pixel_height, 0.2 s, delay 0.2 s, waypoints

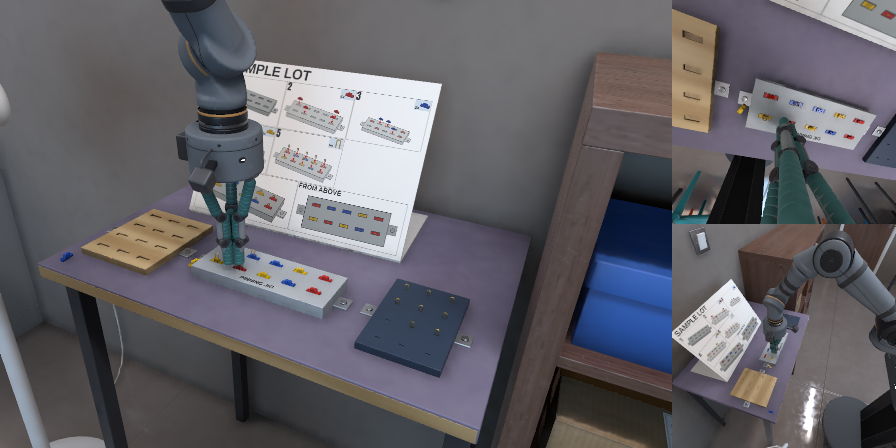R -136 399 650, 1 100 1, 82 -2 57, 2. Base. Camera 441, 2 46 89, 100 -4 0

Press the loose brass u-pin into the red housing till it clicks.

R233257037499500501498 B500500500
